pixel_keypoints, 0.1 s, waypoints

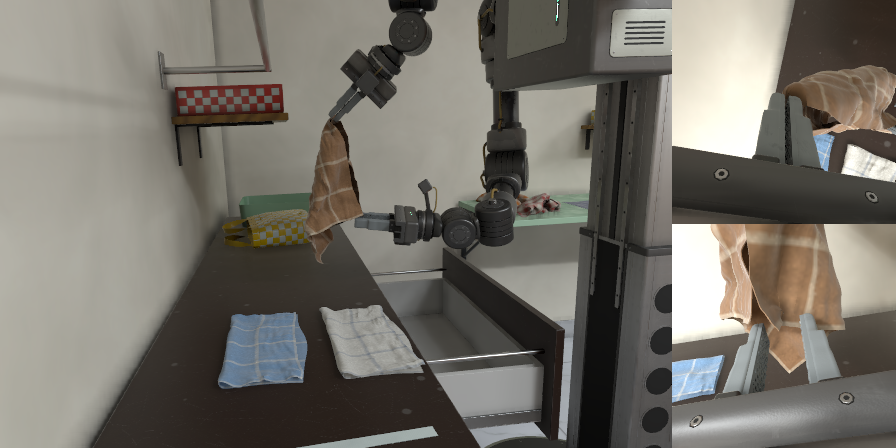R 53 -9 1024, -99 -8 6, 9 -34 93, 28. L 1 -227 969, -68 63 39, 73 65 22, 2. Base. Camera 1162, -4 -98 -20

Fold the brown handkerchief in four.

R578491498523491498524480498 L540269500504342501495328499
